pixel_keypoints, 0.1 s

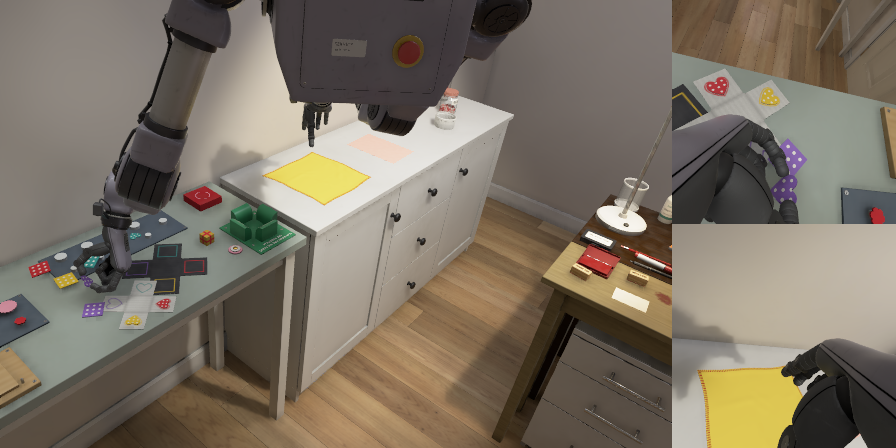R -79 -269 1614, -10 83 55, -14 -56 82, 96, tips 15 -12 123, 26 105 124, 5 106 125, -16 106 122, -40 102 103. L -554 129 1191, -76 65 -3, -64 -75 -15, 13, tips 16 -26 109, 22 -64 110, 5 -44 67, -12 -41 60, -27 -39 54. Base. Camera 872, 10 -83 -55

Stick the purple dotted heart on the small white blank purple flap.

R476309500 L293534486254585506260595499t500495499i500505498m500500499r500499498l500499498 B500500500
